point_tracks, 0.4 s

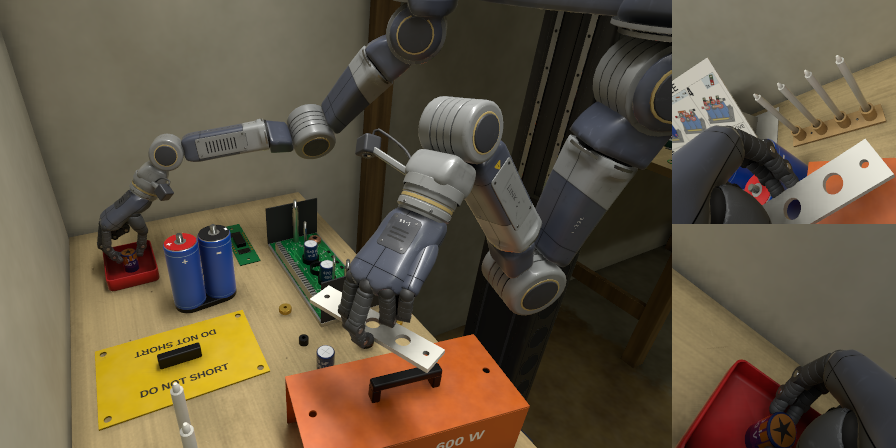R -442 63 975, -3 86 51, -89 21 -40, 24, tips 15 27 124, 23 66 125, 6 65 125, -10 43 56, -22 42 51. L 44 113 531, -3 86 51, 65 -38 66, 30, tips 15 -23 124, 24 -68 126, 7 -68 125, -10 -43 56, -22 -42 51. Base. Camera 611, 3 -86 -51
0: (115.3, 202.8, 0.913)
1: (138.3, 250.0, 0.984)
2: (116.3, 254.8, 0.966)
3: (0.015, 0.027, 0.124)
4: (0.023, 0.066, 0.125)
5: (0.006, 0.065, 0.125)
6: (-0.010, 0.043, 0.056)
7: (-0.022, 0.042, 0.051)
10: (380.4, 232.8, 0.470)
11: (384.9, 309.5, 0.548)
12: (359.3, 331.9, 0.515)
13: (0.015, -0.023, 0.124)
14: (0.024, -0.068, 0.126)
15: (0.007, -0.068, 0.125)
16: (-0.010, -0.043, 0.056)
17: (-0.022, -0.042, 0.051)
base: (0.000, 0.000, 0.000)

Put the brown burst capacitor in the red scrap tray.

0: (115.3, 202.7, 0.913)
1: (141.1, 249.4, 0.986)
2: (113.5, 255.4, 0.964)
3: (0.014, 0.020, 0.125)
4: (0.023, 0.073, 0.125)
5: (0.006, 0.073, 0.125)
6: (-0.010, 0.043, 0.057)
7: (-0.021, 0.041, 0.051)
10: (380.4, 232.7, 0.470)
11: (381.3, 312.6, 0.543)
12: (363.3, 328.3, 0.520)
13: (0.018, -0.049, 0.116)
14: (0.022, -0.054, 0.122)
15: (0.006, -0.056, 0.121)
17: (-0.021, -0.042, 0.051)
